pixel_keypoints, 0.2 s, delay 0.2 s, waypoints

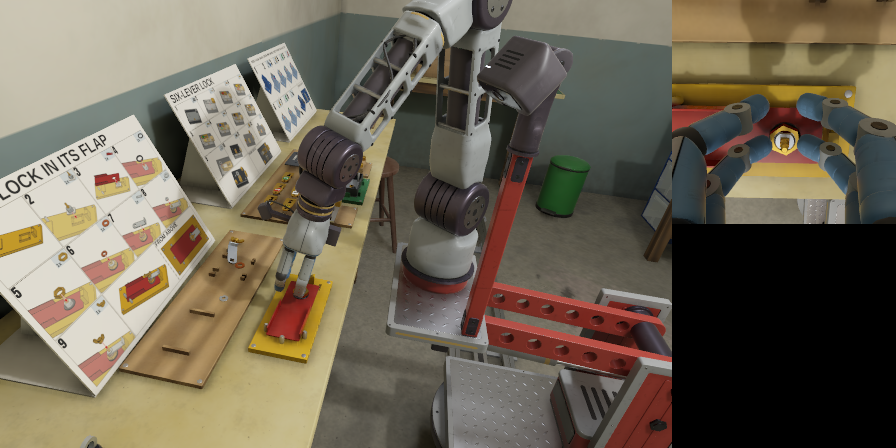R -79 104 812, -28 82 50, 15 -47 87, 20, tips 18 -18 146, 18 18 146, -18 18 146, -18 -18 146. Base. Camera 539, 8 -87 -49

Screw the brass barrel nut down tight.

R472500502457598490454574495t500500500i500501500m500501500r500498500 B500499500
